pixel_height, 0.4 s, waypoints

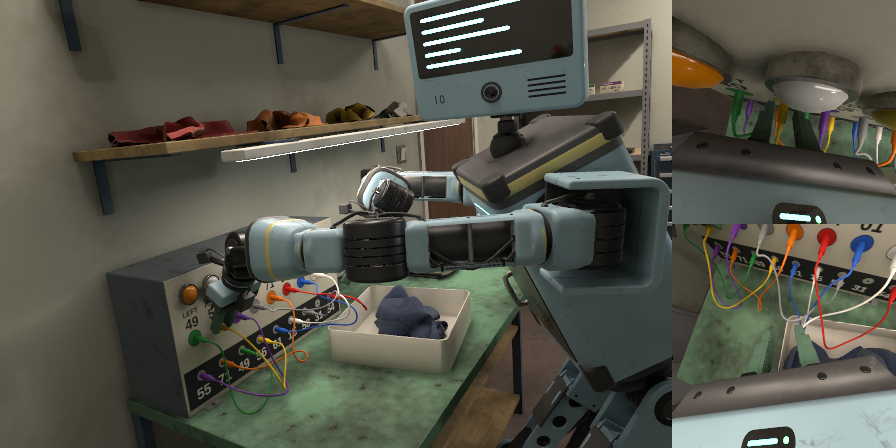R -10 346 1061, -58 82 3, 6 0 100, 30. L -287 391 963, -45 84 30, 56 0 83, 27. Base. Camera 560, -2 20 98, 99 10 0

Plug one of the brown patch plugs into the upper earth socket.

R353275200500456500500 L227316188500500500500 B500500500
